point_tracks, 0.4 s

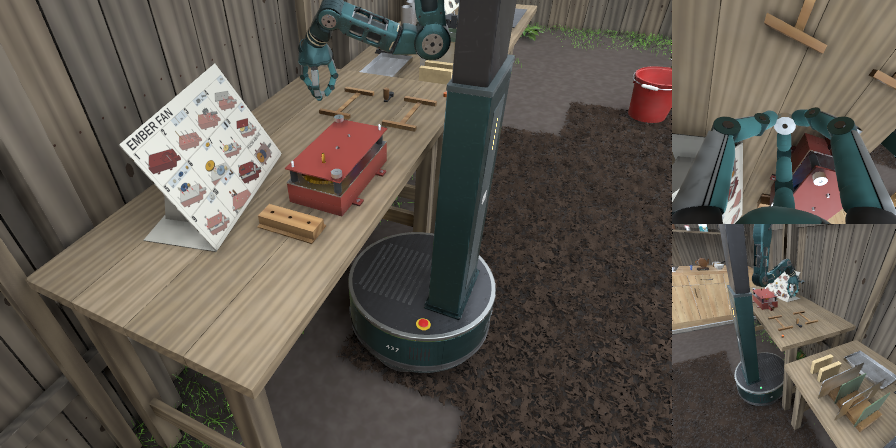R -47 -383 1396, 9 76 64, 81 32 -49, 19, tips 0 -17 152, 17 10 152, -15 9 152. Base. Camera 1543, -6 -77 -64
0: (313.9, 51.4, 1.319)
1: (313.6, 90.9, 1.405)
2: (324.3, 93.3, 1.386)
3: (0.000, -0.017, 0.152)
4: (0.017, 0.010, 0.152)
5: (-0.015, 0.009, 0.152)
base: (0.000, 0.000, 0.000)

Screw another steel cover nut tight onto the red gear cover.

0: (304.5, 58.7, 1.231)
1: (305.8, 101.7, 1.311)
2: (314.1, 102.4, 1.303)
3: (0.000, -0.005, 0.147)
4: (0.002, 0.001, 0.144)
5: (0.000, 0.000, 0.144)
